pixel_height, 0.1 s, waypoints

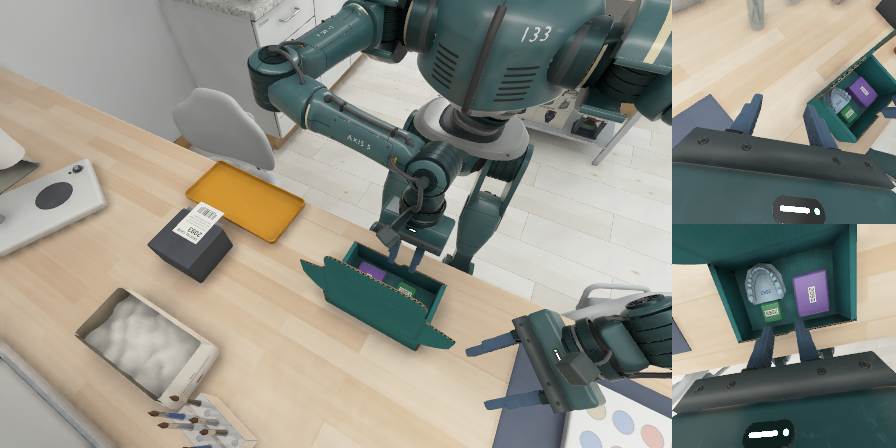R 98 543 273, -10 98 -18, -86 0 51, 30. L 188 515 72, -69 71 -10, -16 -1 99, 58. Base. Camera 646, -4 83 55, 100 5 0

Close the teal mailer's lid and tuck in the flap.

R395251113500502500504 L484374131500500500496 B500500500
